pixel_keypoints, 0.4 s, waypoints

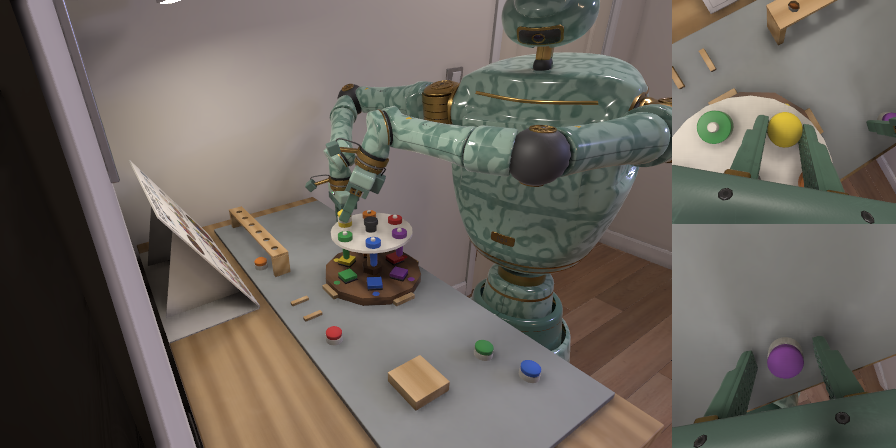R 22 7 1158, 5 89 45, -31 -41 86, 54. L 24 -26 911, -36 80 49, 20 -45 87, 30. Base. Camera 550, -5 -89 -45

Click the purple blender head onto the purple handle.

R505444500509506513505498488 L531414501512474508507492492 B500500500
